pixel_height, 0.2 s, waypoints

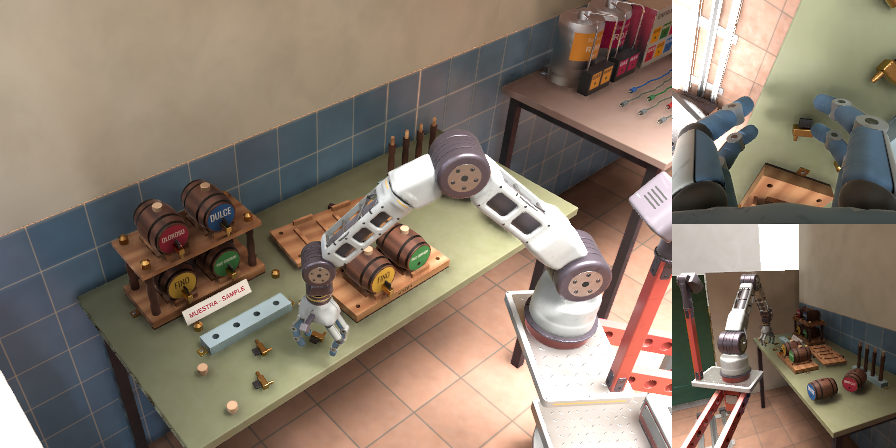R -32 1269 1122, 1 100 0, -93 1 38, 63, tips 18 -39 146, 18 40 147, -18 40 147, -18 -40 146. Base. Camera 1329, 0 63 78, 100 0 0

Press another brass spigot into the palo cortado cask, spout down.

R305347055501520500501t500500500i500500500m500500500r500500500 B500500500
